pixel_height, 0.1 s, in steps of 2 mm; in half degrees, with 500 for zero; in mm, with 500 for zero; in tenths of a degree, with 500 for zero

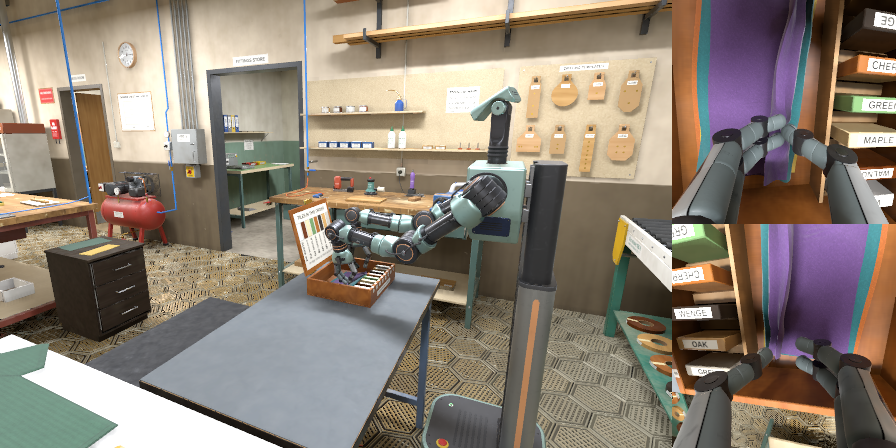R 112 593 1608, 15 97 -17, -88 21 42, 25, tips 0 -21 145, 12 21 147, -12 21 147. L 48 607 1463, 21 97 13, 89 -14 -43, 0, tips 0 6 143, 12 -6 145, -12 -7 145. Base. Camera 1458, 0 24 97, 100 0 0

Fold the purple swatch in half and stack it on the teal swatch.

R360264433500500500501t500500501i500500500m500500500 L346279425500500500500t500494497i500505498m500504499 B500500500
